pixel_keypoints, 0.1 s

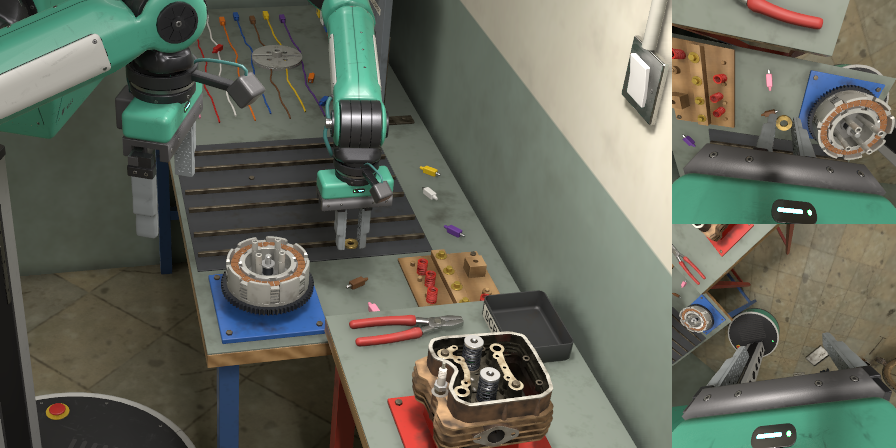R -176 -32 1162, -6 82 56, -20 54 -82, 110. L 24 25 1772, -5 83 55, -97 8 -21, 23. Base. Camera 1138, 5 -83 -56

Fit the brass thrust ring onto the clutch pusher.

R328300500350407500310504500 L486416492472516493493512492 B500500500
